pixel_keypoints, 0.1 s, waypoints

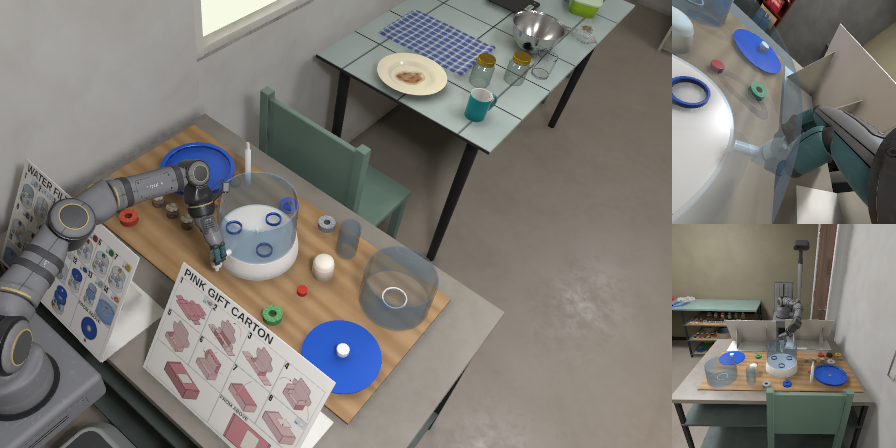R -299 75 1486, -12 65 75, 45 71 -55, 26, tips 12 18 105, 21 57 106, 5 57 105. Base. Camera 1317, 11 -65 -75

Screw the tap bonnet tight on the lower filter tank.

R378496501370536496390549505t500495500i499508500m500508500 B500500500
